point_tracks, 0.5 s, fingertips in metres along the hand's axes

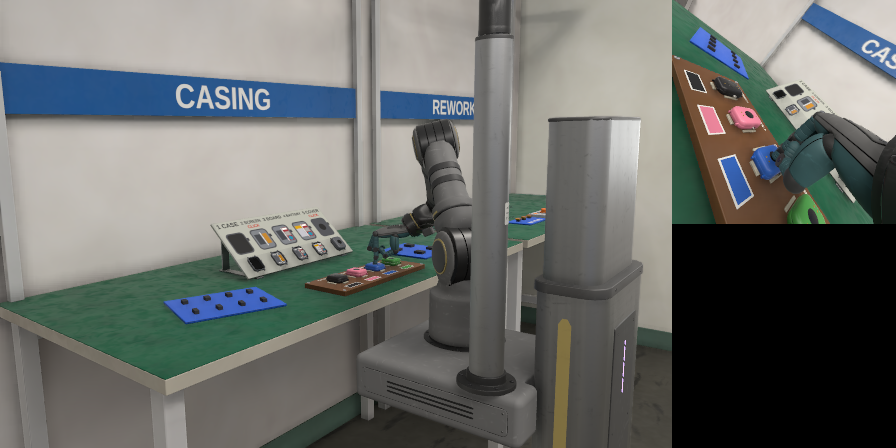R 104 95 1502, -34 93 13, -93 -35 11, 0, tips 18 37 68, 15 40 104, 5 37 62. Base. Camera 364, -2 -99 -15
0: (391.5, 216.5, 1.487)
1: (378.8, 261.1, 1.501)
2: (371.6, 258.3, 1.503)
3 thumb: (0.018, 0.037, 0.068)
4 index: (0.015, 0.040, 0.104)
5 middle: (0.005, 0.037, 0.062)
base: (0.000, 0.000, 0.000)

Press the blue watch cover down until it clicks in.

0: (390.6, 215.0, 1.487)
1: (378.6, 259.8, 1.500)
2: (371.3, 257.2, 1.503)
3 thumb: (0.018, 0.037, 0.067)
4 index: (0.015, 0.041, 0.105)
